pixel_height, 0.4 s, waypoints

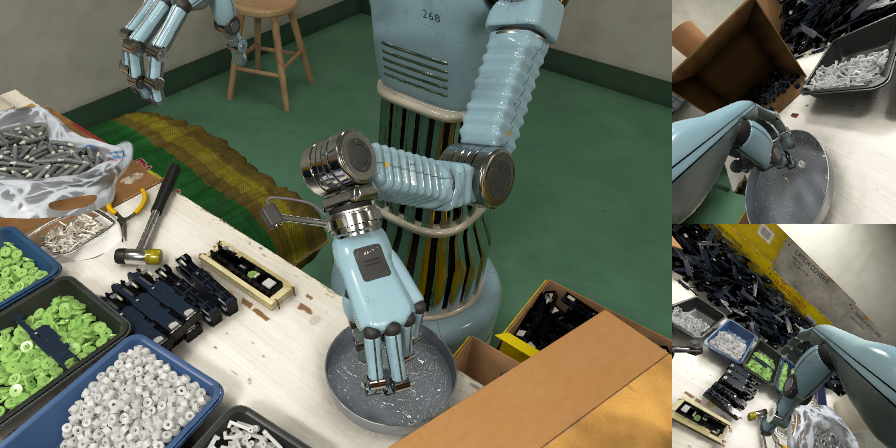R -166 308 650, 0 100 0, -65 0 -76, 108, tips 16 23 126, 25 155 127, 7 155 127, -11 156 122, -28 156 103. L 45 575 420, -2 100 5, -37 -5 93, 15, tips 16 -73 126, 26 -104 128, 7 -105 127, -9 -63 72, -21 -60 63. Camera 626, 0 64 76, 100 -1 0

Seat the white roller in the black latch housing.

R197071319 L369366043500500500499t500500500i499500499m500500500r500500500l500500500
